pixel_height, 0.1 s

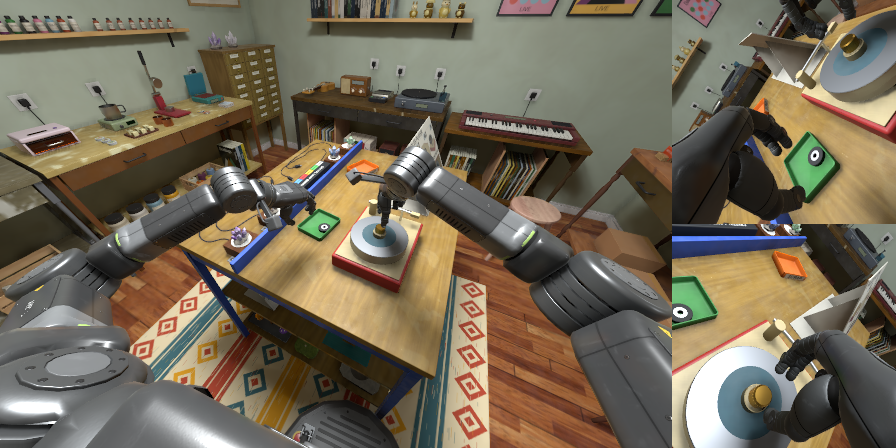R 131 404 469, 0 100 0, 12 0 99, 40, tips 15 20 125, 24 74 125, 6 75 125, -10 40 66, -21 39 60. L -101 414 483, 6 95 31, -75 25 -61, 44, tips 15 -17 124, 24 -77 125, 6 -76 125, -10 -40 66, -21 -39 60. Base. Camera 577, 0 68 73, 100 0 0

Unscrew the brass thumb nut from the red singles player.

R382215174500559500499t500500500i500499500m500500500r500500500l500500500 L299215164500500500501t500501500i500500500m500500500r500500500l500500500 B500500500
